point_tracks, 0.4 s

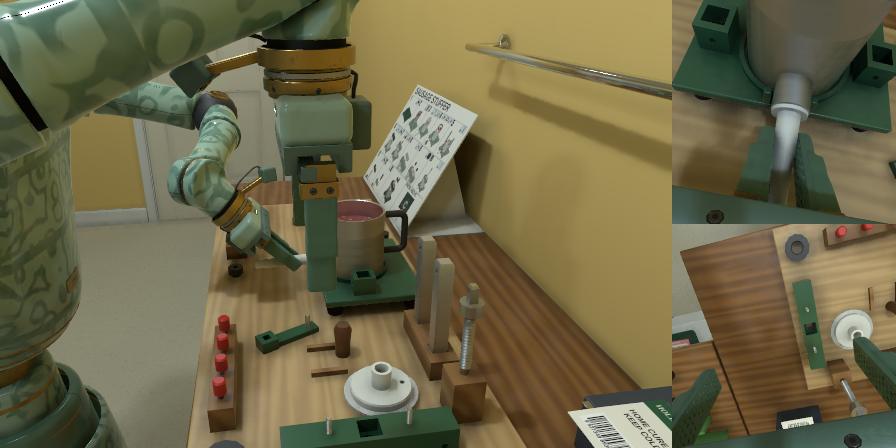R -20 13 431, 1 92 39, -15 -39 91, 110. L -76 62 915, 69 61 38, 15 39 -91, 17. Base. Camera 485, -1 -92 -39
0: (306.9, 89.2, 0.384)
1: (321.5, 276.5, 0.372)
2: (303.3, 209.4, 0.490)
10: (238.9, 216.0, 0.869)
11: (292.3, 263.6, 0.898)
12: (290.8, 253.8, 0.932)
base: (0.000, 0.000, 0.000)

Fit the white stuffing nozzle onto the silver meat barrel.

0: (306.9, 89.1, 0.384)
1: (321.7, 276.4, 0.372)
2: (303.4, 209.3, 0.490)
10: (238.8, 215.4, 0.869)
11: (292.4, 264.8, 0.892)
12: (290.4, 251.7, 0.937)
base: (0.000, 0.000, 0.001)
